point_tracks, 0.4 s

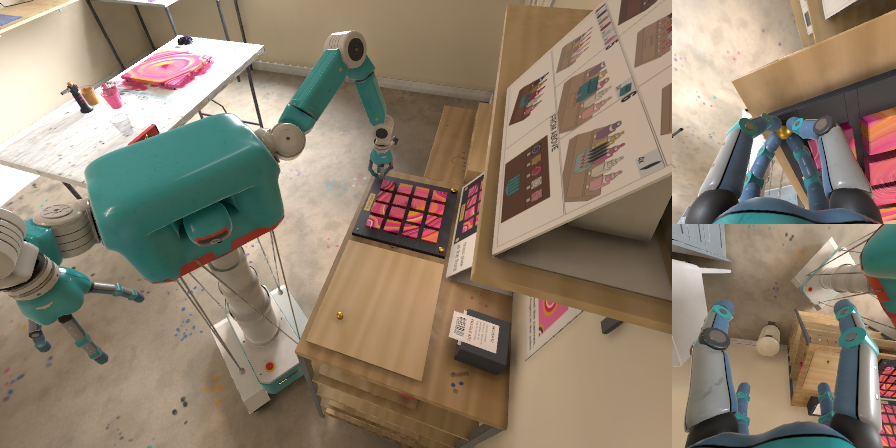R -400 159 558, 5 64 77, 83 -46 33, 126, tips 0 -73 123, 72 0 123, 0 72 123, -72 0 123. L 172 -196 1330, 5 63 77, 100 -8 1, 13, tips 0 13 122, 13 0 123, 0 -13 123, -13 0 123. Base. Camera 1781, -4 -64 -76
0: (39.4, 283.1, 0.466)
1: (42.5, 345.1, 0.535)
2: (137.0, 296.1, 0.582)
3: (0.000, -0.073, 0.123)
4: (0.072, 0.000, 0.123)
5: (0.000, 0.072, 0.123)
6: (-0.072, 0.000, 0.123)
10: (380.6, 148.4, 1.238)
11: (383.0, 172.7, 1.330)
12: (374.7, 173.4, 1.330)
13: (0.000, 0.013, 0.122)
14: (0.013, 0.000, 0.123)
15: (0.000, -0.013, 0.123)
16: (-0.013, 0.000, 0.123)
base: (0.000, 0.000, 0.000)

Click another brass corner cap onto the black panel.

0: (39.3, 283.4, 0.466)
1: (42.4, 345.4, 0.535)
2: (136.9, 296.3, 0.582)
10: (380.6, 148.2, 1.237)
11: (384.3, 172.4, 1.329)
12: (373.5, 173.3, 1.329)
13: (0.000, 0.019, 0.123)
14: (0.018, 0.000, 0.123)
15: (0.000, -0.018, 0.123)
16: (-0.019, 0.000, 0.123)
